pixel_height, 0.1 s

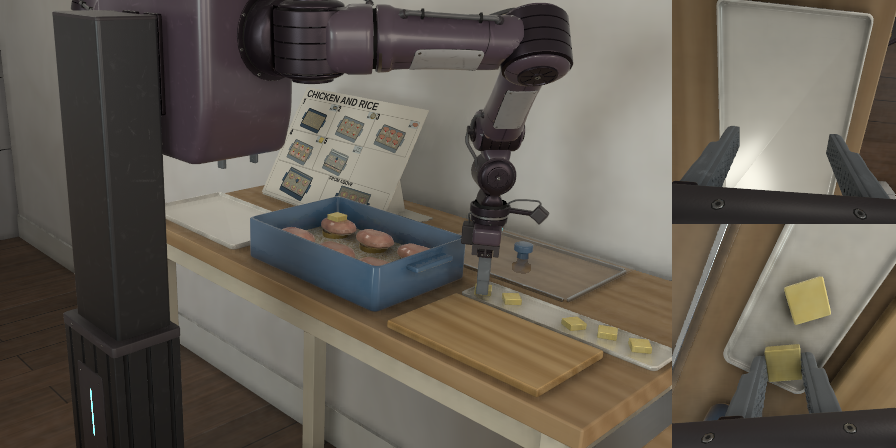R 280 538 1295, 0 100 0, -23 0 -97, 29. L -208 408 1668, 0 100 0, -73 0 -68, 76. Base. Camera 560, 1 31 95, 100 -2 0

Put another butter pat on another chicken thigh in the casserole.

R483269049500503499497 L237159153500500500500 B500500500
